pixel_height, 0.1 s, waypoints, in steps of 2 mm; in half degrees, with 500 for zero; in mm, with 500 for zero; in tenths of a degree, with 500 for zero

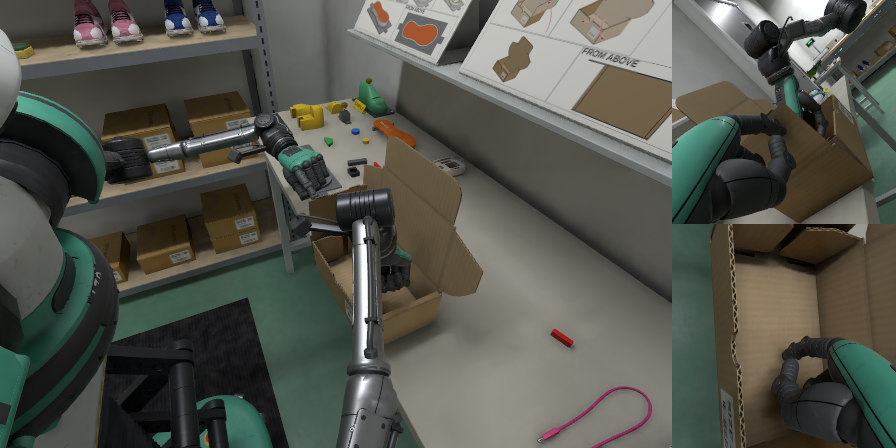R 52 492 367, 5 91 -42, 29 39 87, 0, tips 33 78 95, 29 110 121, 5 40 64, -10 38 59, -22 38 54. L -61 438 594, 43 78 -46, -37 62 69, 0, tips 32 -77 94, 29 -111 121, 5 -40 64, -10 -37 59, -22 -38 54. Base. Camera 1371, -2 64 77, 100 4 0

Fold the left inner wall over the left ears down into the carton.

R376308437497499501500t500500500i502504499m500499500r500500500l499500501 L321202471495514515500t500500500i499500499m500501501r500500500l500500501 B500500500
